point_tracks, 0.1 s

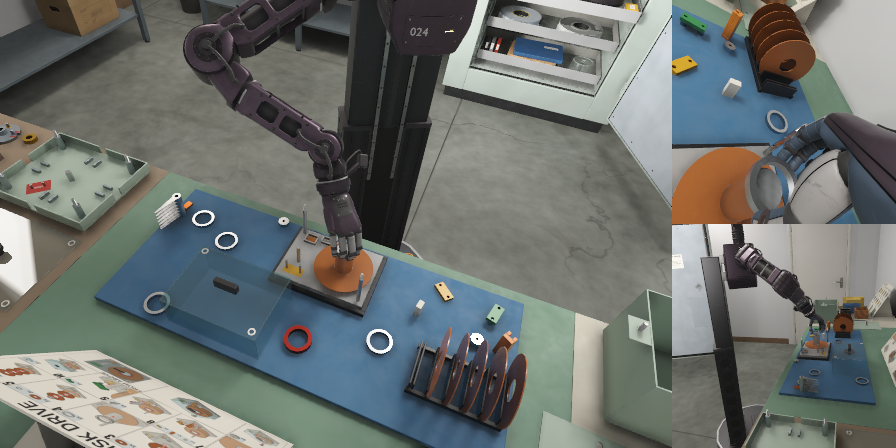R 21 40 874, -6 67 74, 39 70 -60, 46, tips 12 9 105, 17 68 105, 3 67 105, -10 62 102, -23 63 92. Base. Camera 799, 5 -67 -74
0: (350.1, 201.1, 0.785)
1: (338.8, 231.1, 0.894)
2: (351.7, 254.6, 0.855)
3: (0.012, 0.009, 0.105)
4: (0.017, 0.068, 0.105)
5: (0.003, 0.067, 0.105)
6: (-0.010, 0.062, 0.102)
7: (-0.023, 0.063, 0.092)
base: (0.000, 0.000, 0.000)

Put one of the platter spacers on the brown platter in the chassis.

0: (350.0, 201.8, 0.788)
1: (340.3, 234.3, 0.892)
2: (350.3, 252.5, 0.861)
3: (0.013, 0.022, 0.103)
4: (0.018, 0.059, 0.104)
5: (0.004, 0.062, 0.104)
7: (-0.023, 0.064, 0.092)
